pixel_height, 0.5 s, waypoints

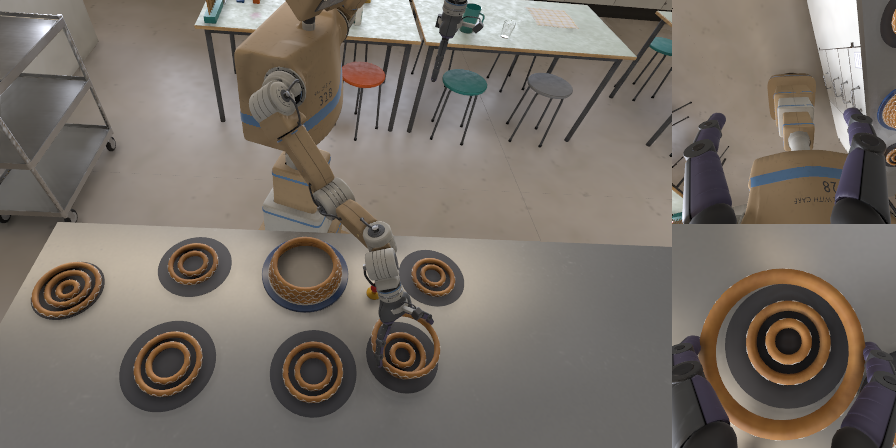R 246 940 398, 36 82 -45, -78 0 -62, 126, tips 0 -91 135, 0 89 136. L 346 581 1105, 1 100 -1, -31 0 -95, 126, tips 0 75 146, 0 -74 147. Base. Camera 994, 6 77 63, 100 -8 0

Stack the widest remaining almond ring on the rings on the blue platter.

R405294096500483500500t500511506i500482508 L437063412 B500500500
